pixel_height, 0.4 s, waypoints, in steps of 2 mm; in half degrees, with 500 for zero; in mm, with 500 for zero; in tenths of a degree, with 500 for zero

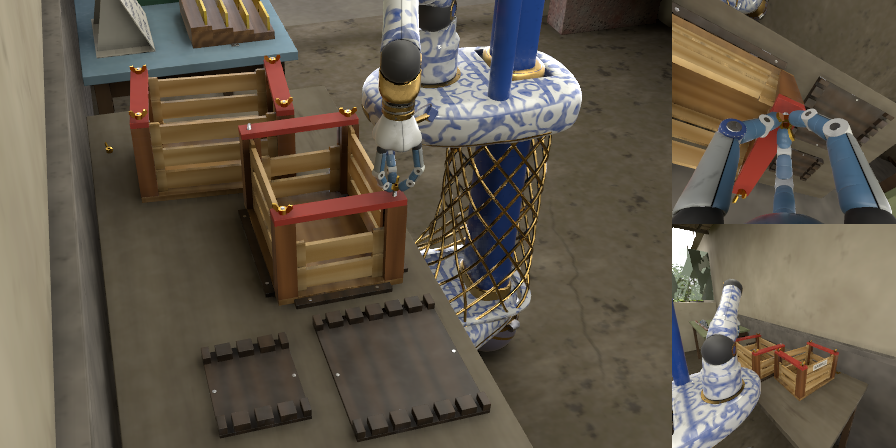R 112 936 1402, 0 100 -1, 20 -1 -98, 11, tips 0 -12 146, 13 8 146, -12 7 146. Base. Camera 1953, 0 59 80, 100 0 0

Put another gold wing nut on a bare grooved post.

R395183507500500500489t500506497i487494493m512496494 B500500500
